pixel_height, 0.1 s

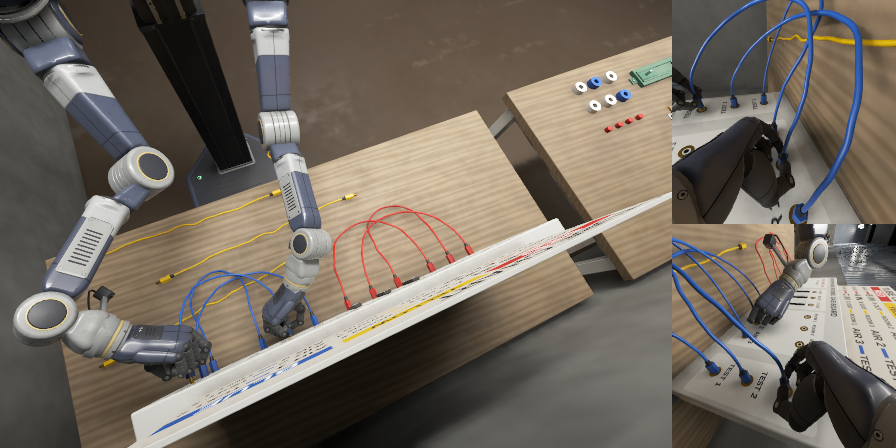R -207 648 -85, 31 64 -70, 92 0 40, 3, tips 17 34 106, 19 59 108, 6 46 61, -10 44 55, -22 42 50. L -40 797 -20, 30 65 -70, 92 0 39, 2, tips 18 -35 106, 19 -59 108, 7 -45 62, -10 -43 56, -22 -42 51. Base. Camera 868, 8 95 30, 100 -9 0

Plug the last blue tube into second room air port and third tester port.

R190373220500500500498t502514494i503485490m500500501r499500500l500500501 L289333073499500500498t501475483i506528477m500501500r500500500l500500500 B500500500
